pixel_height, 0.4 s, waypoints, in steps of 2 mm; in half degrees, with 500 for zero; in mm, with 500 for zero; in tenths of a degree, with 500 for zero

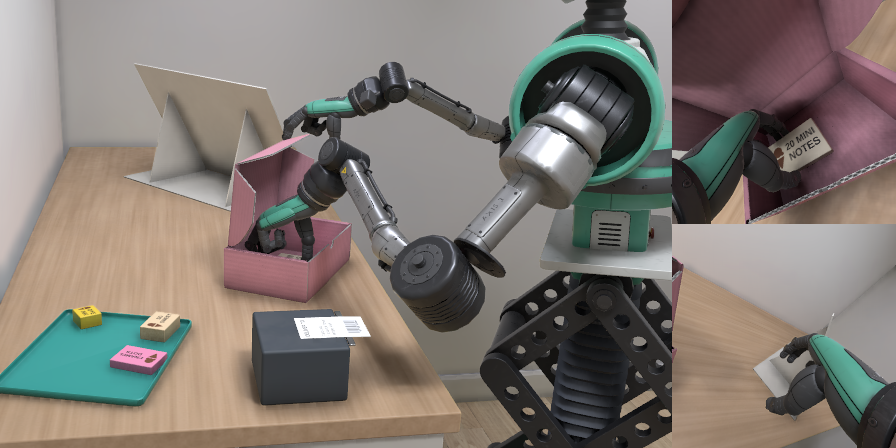R -40 390 1632, -32 94 9, -91 -34 23, 66, tips 15 6 125, 24 87 126, 6 87 125, -10 40 66, -21 39 60. L -65 509 1304, 1 100 -2, 95 -1 -32, 55, tips 15 -10 124, 24 -80 125, 7 -80 125, -10 -42 56, -22 -42 51. Base. Camera 1403, 1 31 95, 100 -5 0

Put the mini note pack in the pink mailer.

R306150506500500500499t500500500i500499499r500500500l500500500 L281274439500500500485t501493500i500503500m500503500r499500501l500500500 B500500500
